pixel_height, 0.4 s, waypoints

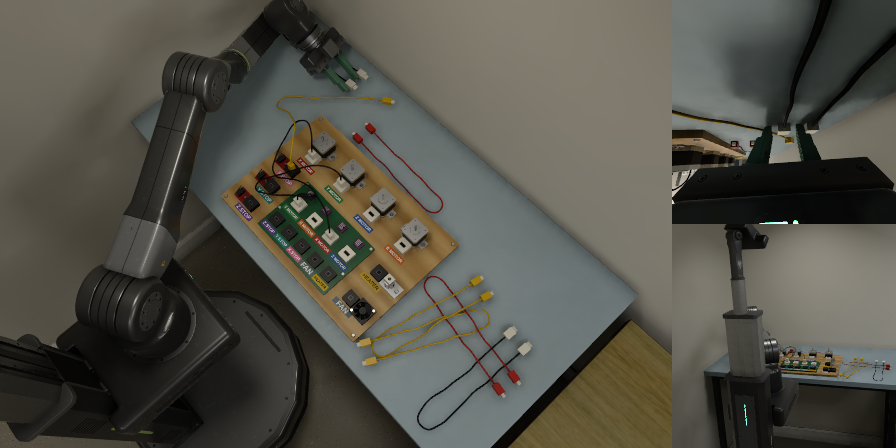R -58 1221 866, 61 67 -43, 57 0 82, 33. Base. Camera 1237, -7 93 37, 100 7 0

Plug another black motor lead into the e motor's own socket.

R347079017501500500467 B500500500
